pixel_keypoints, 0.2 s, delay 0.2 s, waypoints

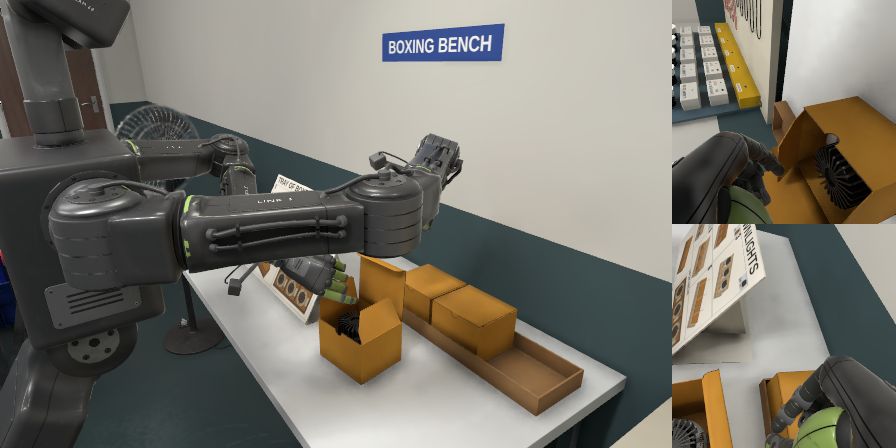R 138 46 935, -16 97 20, 5 -19 98, 0, tips 15 35 125, 17 51 125, 6 44 74, -10 40 66, -22 39 60. L 4 135 919, 59 37 72, -64 -33 69, 47, tips 15 -4 125, 15 -90 126, 6 -44 75, -10 -40 67, -21 -39 60. Base. Camera 613, -3 -93 -36

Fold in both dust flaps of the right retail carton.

R576447500565533500565530500t501507499i501496499m500500500r500500500l500500500 L458574520493598503511608503i500500500m500500500l500500499 B500501500
